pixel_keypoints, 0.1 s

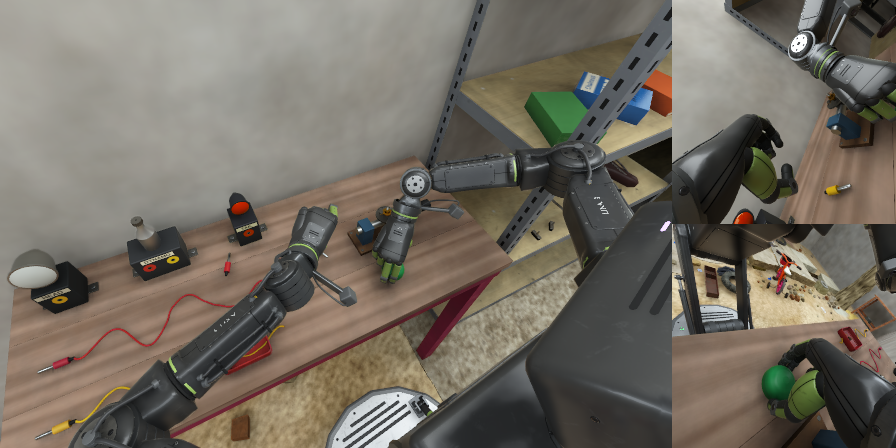R 141 108 832, -2 62 79, -42 71 -57, 48, tips 15 15 124, 24 78 125, 6 77 125, -10 40 61, -21 40 56. L -33 11 744, -8 0 100, -43 90 -3, 16, tips 17 -26 106, 17 -68 108, 6 -44 74, -10 -40 66, -22 -39 59. Base. Camera 737, 2 -61 -79

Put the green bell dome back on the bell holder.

R564522500559551495552576505t501519497i499490499m500490498r500500497l500500498 L486507500480519500488493500t500500500i500500500m500500500r500500500l500500500 B500500500
